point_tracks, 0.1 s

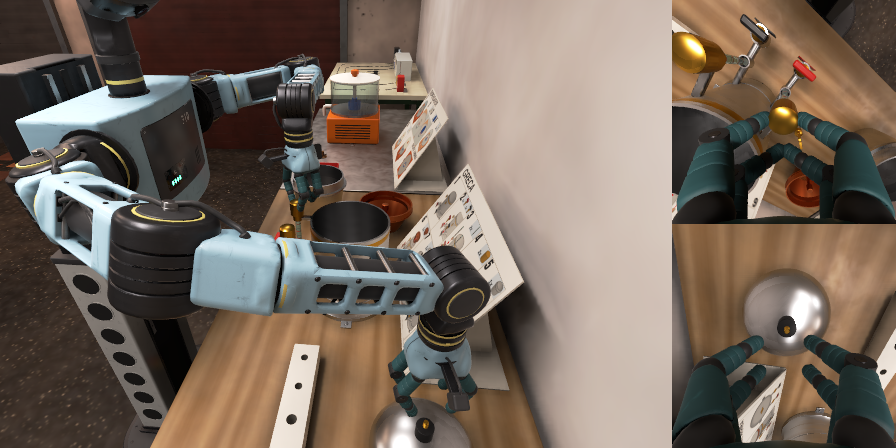R 137 253 547, 2 84 55, -100 6 -5, 41, tips 19 -29 131, 19 28 131, -19 29 131, -19 -29 131. L -74 -55 843, 2 85 53, -51 -44 74, 23, tips 19 19 130, 19 -20 131, -19 -5 125, -19 5 125. Base. Camera 634, -2 -84 -55
0: (437.9, 340.1, 0.482)
1: (447.6, 392.3, 0.548)
2: (407.2, 395.5, 0.546)
3: (0.019, -0.029, 0.131)
4: (0.019, 0.028, 0.131)
5: (-0.019, 0.029, 0.131)
6: (-0.019, -0.029, 0.131)
10: (298.8, 148.8, 0.780)
11: (298.6, 195.5, 0.858)
12: (306.9, 202.9, 0.827)
13: (0.019, 0.019, 0.130)
14: (0.019, -0.020, 0.131)
15: (-0.019, -0.005, 0.125)
16: (-0.019, 0.005, 0.125)
base: (0.000, 0.000, 0.000)

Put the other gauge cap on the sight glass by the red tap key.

0: (437.7, 339.9, 0.482)
1: (447.4, 392.2, 0.549)
2: (407.0, 395.3, 0.546)
4: (0.019, 0.029, 0.131)
10: (299.9, 150.0, 0.775)
11: (302.7, 197.7, 0.850)
12: (304.1, 203.4, 0.826)
13: (0.019, -0.010, 0.116)
14: (0.019, 0.026, 0.097)
15: (-0.019, 0.022, 0.105)
16: (-0.019, -0.022, 0.105)
